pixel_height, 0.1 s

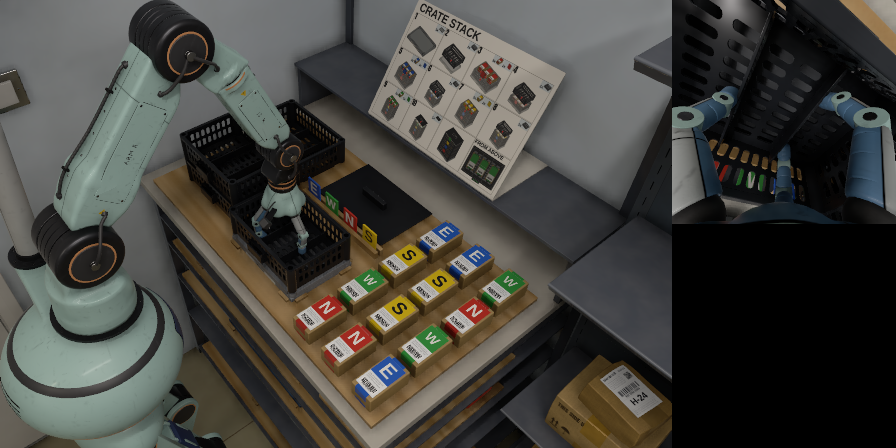R -119 1031 981, -1 100 0, -62 -1 78, 91, tips 0 -61 146, 43 25 147, -43 25 147. Base. Camera 1091, 0 71 70, 100 0 0

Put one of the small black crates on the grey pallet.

R285233056500500500485t500517500i495488499m506488499 B500500500
